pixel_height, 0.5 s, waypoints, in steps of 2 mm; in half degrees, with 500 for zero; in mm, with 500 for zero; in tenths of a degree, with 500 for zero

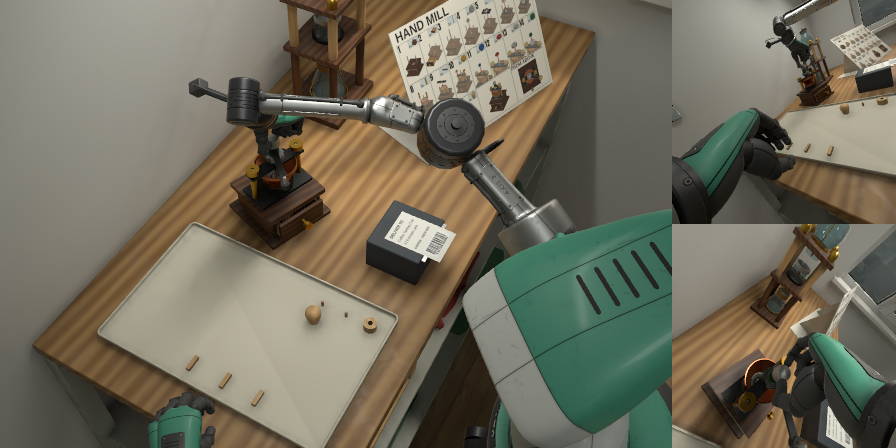R -122 956 965, -2 100 2, 45 -1 89, 10, tips 17 28 107, 18 64 108, 6 44 64, -10 41 58, -22 41 52. L -201 1036 452, 13 83 54, 20 51 -84, 16, tips 15 -32 124, 21 -62 125, 4 -62 125, -13 -63 122, -28 -65 109. Base. Camera 2004, -1 78 63, 100 1 0

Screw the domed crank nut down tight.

R273143523499504499506t500495500i499505500m500500502r500499501l500500501 L207420484500500500501t500500500i500500500m500499500r500499500l500501500 B500500500
